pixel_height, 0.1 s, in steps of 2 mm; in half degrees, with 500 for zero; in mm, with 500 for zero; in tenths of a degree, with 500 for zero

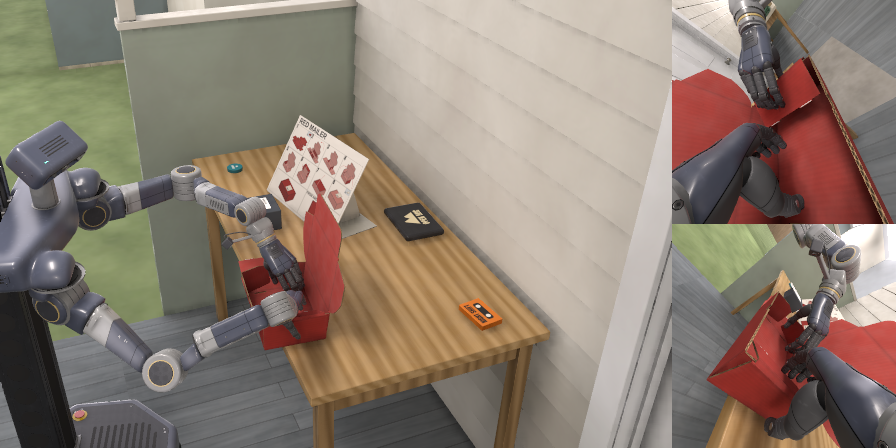R -109 1240 1514, 30 92 26, -22 -20 96, 67, tips 14 6 124, 21 88 125, 4 87 125, -12 88 121, -28 90 109. L -148 1246 1676, 17 98 10, -57 2 82, 70, tips 15 -4 124, 21 -89 126, 4 -89 125, -13 -90 122, -28 -91 108. Base. Camera 2085, 0 52 85, 100 0 0

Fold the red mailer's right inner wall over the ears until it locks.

R293322422500500500499t500500500i500500501m500500500r500500500l501500500 L282297401500500500500t500500500i500500500m500500500r500500499l500500500
